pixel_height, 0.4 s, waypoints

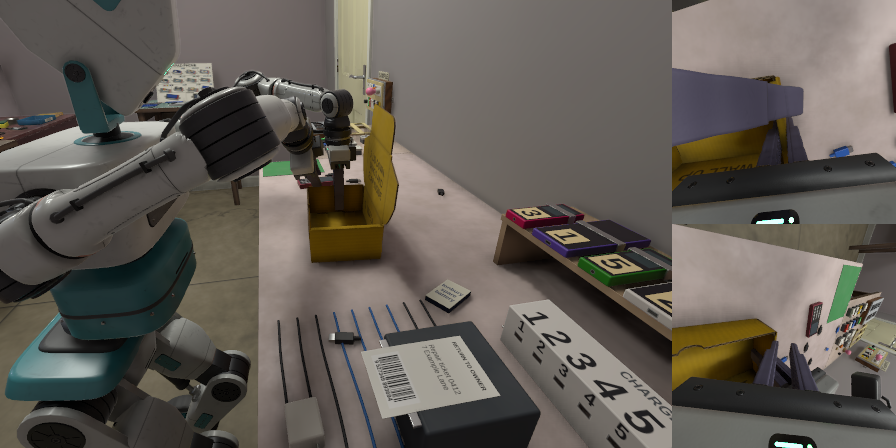R -56 300 851, 15 72 67, -7 -67 74, 21. L 3 377 855, 1 100 0, -9 0 100, 10. Camera 405, -1 46 89, 100 1 0

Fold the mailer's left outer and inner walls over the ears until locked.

R315186079499500500501 L337204023500500501498
